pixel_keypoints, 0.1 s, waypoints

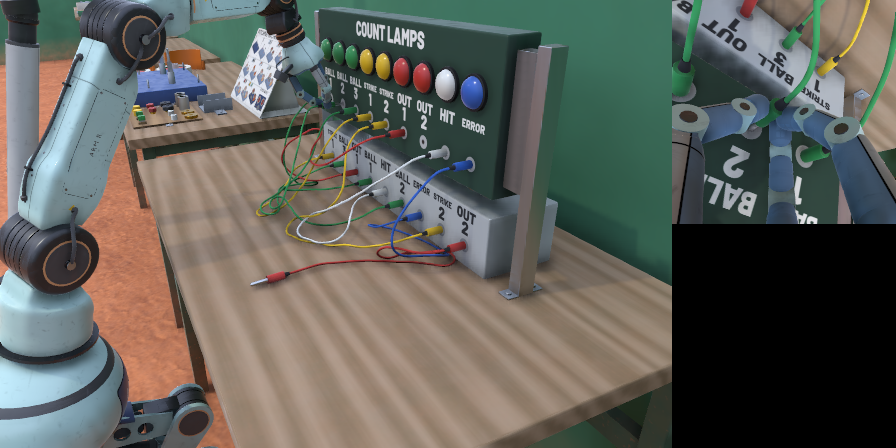R -31 -278 1233, 40 75 53, -50 -32 81, 4, tips 0 -21 145, 1 2 144, -8 1 148. Base. Camera 473, -3 -90 -43

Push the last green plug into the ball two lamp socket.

R463245501491319491480314510t500526486i471482470m537482465 B500500500
